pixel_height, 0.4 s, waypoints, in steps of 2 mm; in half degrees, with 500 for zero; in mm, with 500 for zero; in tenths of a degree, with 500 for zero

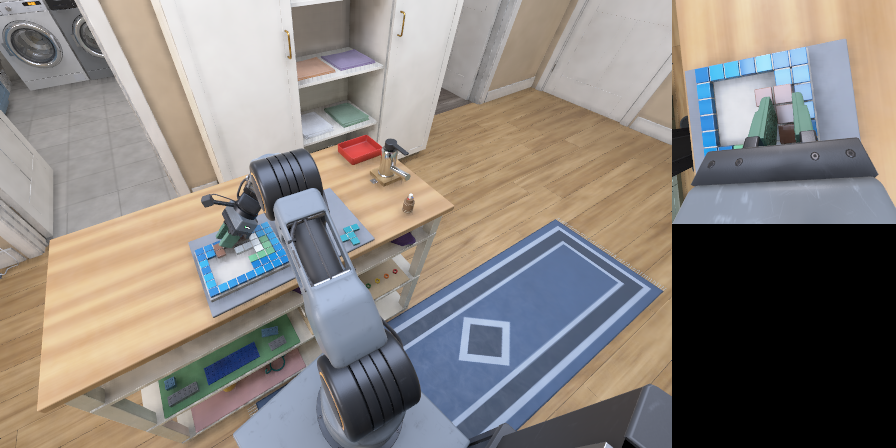R -313 649 534, -61 71 -37, -51 0 86, 22. Base. Camera 1514, 0 74 67, 100 0 0

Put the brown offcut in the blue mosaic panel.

R225240428500501501490 B500500500
